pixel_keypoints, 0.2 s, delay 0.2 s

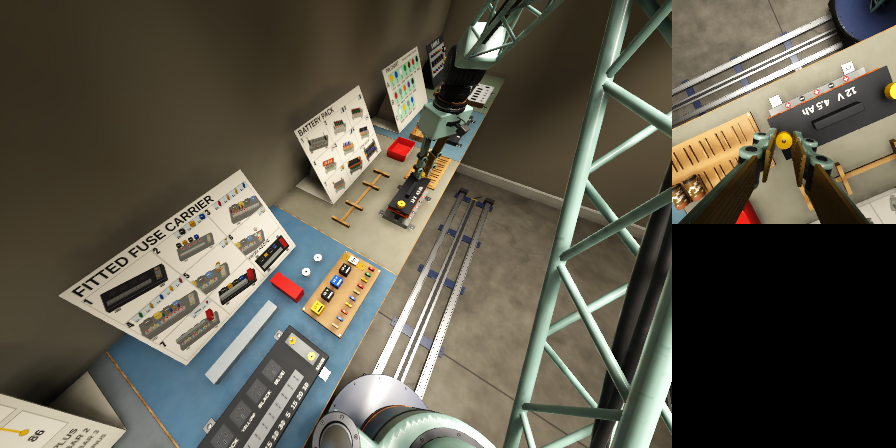R 325 -199 840, 0 60 80, -92 32 -24, 25. Base. Camera 1513, 0 -60 -80

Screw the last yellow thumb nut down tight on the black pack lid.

R596377500594415505575424495 B500500500
